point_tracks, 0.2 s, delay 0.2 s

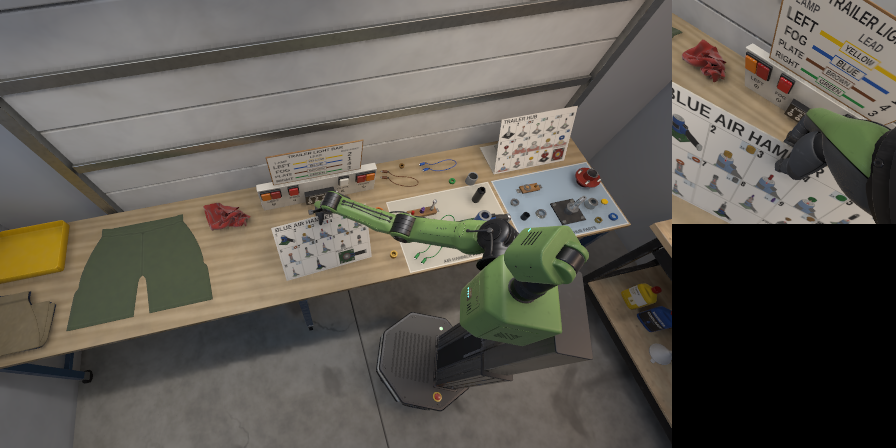R -68 -12 1537, -5 71 70, -28 -68 68, 0, tips 15 40 124, 22 52 126, 5 53 124, -12 53 122. Base. Camera 1600, 0 -46 -89
0: (319.8, 199.2, 1.453)
1: (319.8, 221.9, 1.531)
2: (318.6, 218.7, 1.544)
3: (0.015, 0.040, 0.124)
4: (0.022, 0.052, 0.126)
5: (0.005, 0.053, 0.124)
6: (-0.012, 0.053, 0.122)
base: (0.000, 0.000, 0.000)

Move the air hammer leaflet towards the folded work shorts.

0: (321.1, 202.8, 1.432)
1: (321.2, 225.7, 1.508)
2: (320.1, 222.5, 1.521)
3: (0.019, 0.073, 0.107)
4: (0.019, 0.030, 0.115)
5: (0.005, 0.045, 0.120)
6: (-0.012, 0.048, 0.120)
